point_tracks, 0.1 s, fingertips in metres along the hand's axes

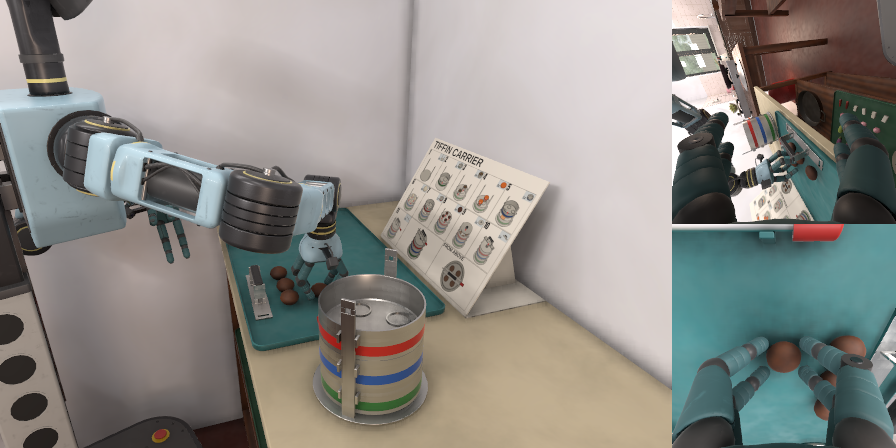R -35 133 986, -3 87 50, -95 13 -29, 32, tips 18 -24 131, 19 24 131, -19 24 131, -19 -24 131. L -368 30 1033, 39 70 -60, 0 65 76, 112, tips 19 66 131, 19 -66 131, -19 -66 131, -19 66 131. Base. Camera 523, -1 -93 -38
0: (319.6, 237.4, 0.927)
1: (330.2, 283.4, 0.994)
2: (306.9, 287.6, 0.979)
3 thumb: (0.018, -0.024, 0.131)
4 index: (0.019, 0.024, 0.131)
5 middle: (-0.019, 0.024, 0.131)
6 ring: (-0.019, -0.024, 0.131)
10: (160.9, 200.5, 1.106)
11: (177.3, 254.5, 1.083)
12: (161.0, 217.0, 0.983)
13 thumb: (0.019, 0.066, 0.131)
14 index: (0.019, -0.066, 0.131)
15 middle: (-0.019, -0.066, 0.131)
16 ring: (-0.019, 0.066, 0.131)
base: (0.000, 0.000, 0.000)

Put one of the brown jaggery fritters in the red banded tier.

0: (319.8, 237.7, 0.927)
1: (325.8, 284.5, 0.991)
2: (311.7, 287.0, 0.982)
3 thumb: (0.018, -0.011, 0.131)
4 index: (0.019, 0.011, 0.131)
5 middle: (-0.019, 0.011, 0.131)
6 ring: (-0.019, -0.012, 0.131)
10: (160.9, 200.6, 1.106)
11: (177.3, 254.5, 1.083)
12: (161.0, 217.0, 0.983)
